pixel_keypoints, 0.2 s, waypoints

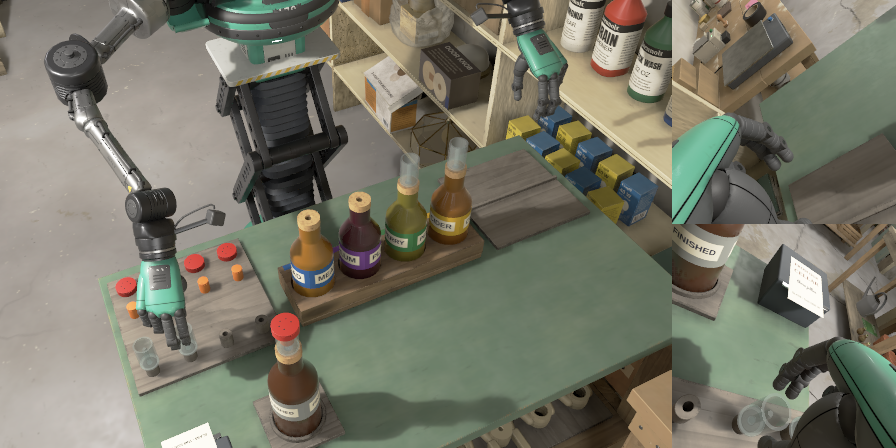R -268 177 1160, 2 69 72, 14 71 -69, 42, tips 15 18 124, 24 75 125, 7 75 125, -10 40 66, -21 39 59. L 381 -237 1319, 2 70 71, -48 -62 63, 53, tips 15 -13 124, 24 -80 126, 7 -81 125, -10 -40 66, -22 -40 59. Base. Camera 1043, -3 -70 -71

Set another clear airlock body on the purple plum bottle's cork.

R333593508347637506346677509t500501500i500499500m500499500r500500500l500500499 L703238500680306499702332501t500500500i500500500m500500500r500500499l500500500 B500500500
